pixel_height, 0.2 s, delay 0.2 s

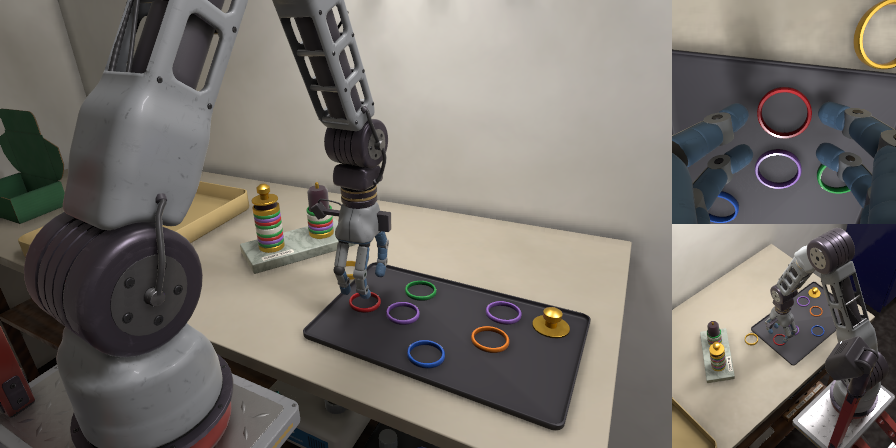R 15 465 727, 0 100 -1, 42 1 91, 53, tips 19 -35 147, 18 34 146, -18 35 146, -18 -35 146. Base. Camera 524, -3 44 90, 100 7 0

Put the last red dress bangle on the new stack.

R363285043500500500501t500501500i500500500m500499500r500500500 B500500500
